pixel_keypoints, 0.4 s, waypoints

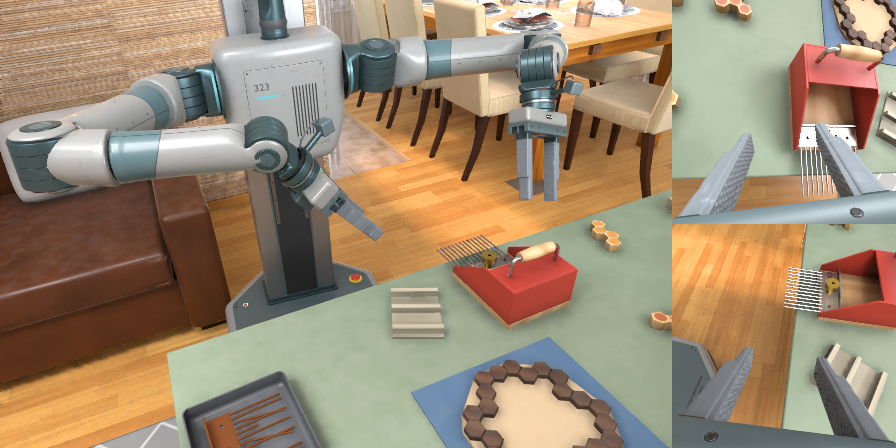R 56 -4 932, 64 47 61, 39 48 -78, 70. L 406 -59 987, 1 100 0, -84 0 -55, 70. Camera 653, -7 -84 -55

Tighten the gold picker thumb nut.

R487448500 L708357523699439508720447509
